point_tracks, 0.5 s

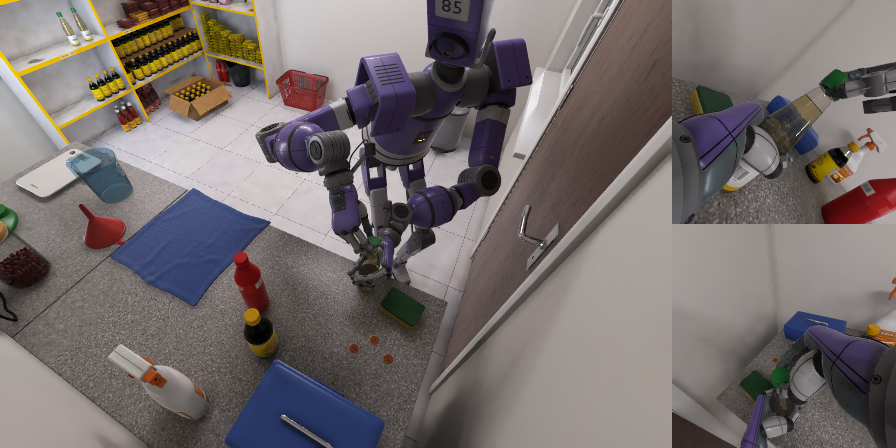R 78 38 709, 54 64 55, -25 74 -62, 19, tips 9 31 123, 23 65 126, 10 65 126, -10 43 56. L 44 128 786, -89 42 -18, -44 -69 58, 0, tips 16 -38 121, 22 -54 121, 5 -42 118, -12 -50 118. Camera 1632, 0 -65 -76
0: (341.2, 204.0, 0.643)
1: (371.6, 233.6, 0.721)
2: (368.4, 247.2, 0.697)
3: (0.009, 0.031, 0.123)
4: (0.023, 0.065, 0.126)
5: (0.010, 0.065, 0.126)
6: (-0.010, 0.043, 0.056)
10: (394.7, 253.9, 0.807)
11: (350.9, 271.9, 0.792)
12: (354.7, 278.3, 0.780)
13: (0.016, -0.038, 0.121)
14: (0.022, -0.054, 0.121)
15: (0.005, -0.042, 0.118)
16: (-0.012, -0.050, 0.118)

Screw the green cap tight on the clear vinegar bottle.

0: (344.2, 200.9, 0.650)
1: (373.2, 236.9, 0.715)
2: (369.7, 244.7, 0.702)
3: (0.029, 0.070, 0.104)
4: (0.020, 0.041, 0.117)
5: (0.005, 0.040, 0.112)
10: (394.4, 253.4, 0.808)
11: (350.9, 272.0, 0.792)
12: (354.8, 278.3, 0.780)
13: (0.018, -0.065, 0.109)
14: (0.020, -0.045, 0.119)
15: (0.005, -0.038, 0.116)
16: (-0.011, -0.046, 0.116)
